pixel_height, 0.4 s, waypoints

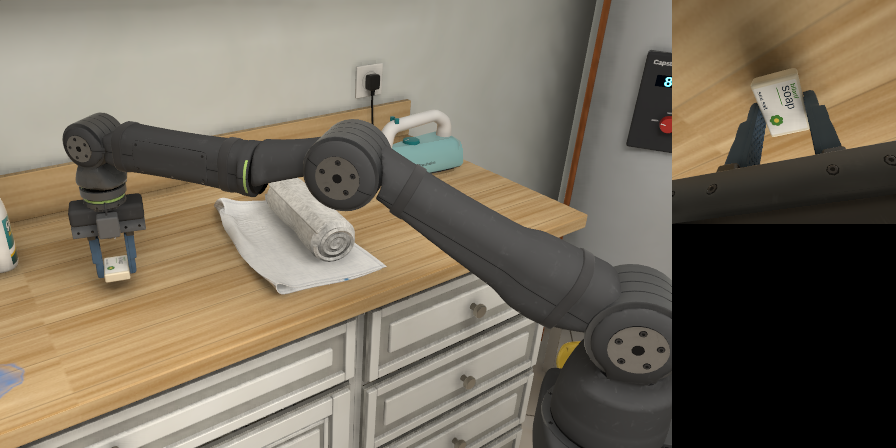R -361 554 905, 0 100 0, 95 0 32, 39. Camera 595, 1 46 89, 100 -1 0

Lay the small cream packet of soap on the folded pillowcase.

R159241068499493500496
